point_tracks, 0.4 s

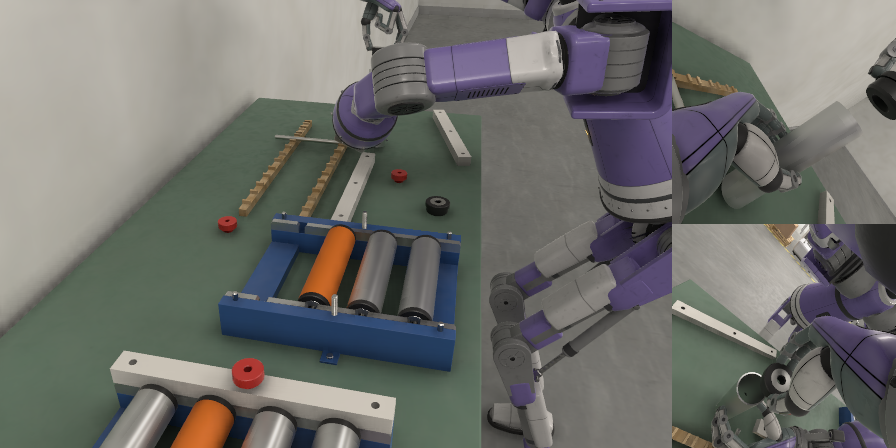R 105 -407 1288, -4 93 36, 97 12 -20, 40, tips 16 19 124, 24 74 125, 6 74 125, -10 42 57. L 94 -277 1354, 67 -23 70, 74 28 -62, 42, tips 15 -18 125, 21 -75 125, 4 -75 125, -13 -75 121. Base. Camera 1345, 1 -86 -51
0: (384.8, -12.5, 1.245)
1: (368.0, 43.8, 1.294)
2: (394.1, 45.3, 1.282)
3: (0.016, 0.019, 0.124)
4: (0.024, 0.074, 0.125)
5: (0.006, 0.074, 0.125)
6: (-0.010, 0.042, 0.057)
10: (340.9, 112.2, 1.270)
11: (384.5, 109.3, 1.335)
12: (364.4, 105.4, 1.373)
13: (0.015, -0.018, 0.125)
14: (0.021, -0.075, 0.125)
15: (0.004, -0.075, 0.125)
16: (-0.013, -0.075, 0.121)
base: (0.000, 0.000, 0.000)

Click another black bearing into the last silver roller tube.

0: (383.2, -7.1, 1.254)
1: (369.3, 48.7, 1.302)
2: (388.8, 50.0, 1.294)
3: (0.016, 0.039, 0.120)
4: (0.023, 0.064, 0.123)
5: (0.006, 0.064, 0.122)
10: (340.8, 112.1, 1.270)
11: (381.9, 108.8, 1.339)
12: (366.6, 105.9, 1.368)
13: (0.016, -0.042, 0.119)
14: (0.021, -0.061, 0.122)
15: (0.004, -0.067, 0.123)
16: (-0.012, -0.071, 0.122)
